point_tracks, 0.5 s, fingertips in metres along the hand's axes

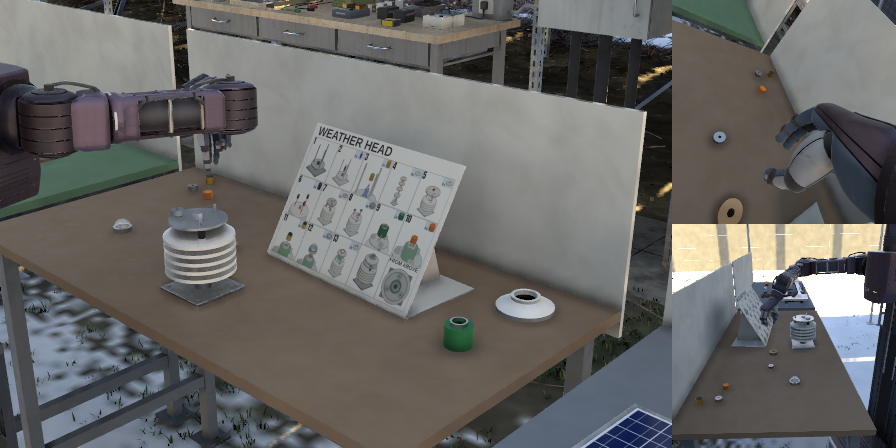R -271 -134 2011, 1 93 38, 9 -38 92, 32, tips 12 17 104, 20 62 105, 5 62 106, -8 34 56, -18 33 50. Base. Camera 791, -1 -93 -36
0: (205.7, 106.9, 1.966)
1: (206.7, 164.9, 1.987)
2: (211.8, 157.2, 2.035)
3 thumb: (0.012, 0.017, 0.104)
4 index: (0.020, 0.062, 0.105)
5 middle: (0.005, 0.062, 0.106)
6 ring: (-0.008, 0.034, 0.056)
7 little: (-0.018, 0.033, 0.050)
base: (0.000, 0.000, 0.000)

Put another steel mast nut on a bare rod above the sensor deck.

0: (202.3, 114.6, 1.982)
1: (203.4, 172.3, 2.002)
2: (208.4, 164.1, 2.053)
3 thumb: (0.012, 0.015, 0.105)
4 index: (0.020, 0.063, 0.105)
5 middle: (0.005, 0.064, 0.106)
6 ring: (-0.008, 0.034, 0.055)
7 little: (-0.018, 0.033, 0.049)
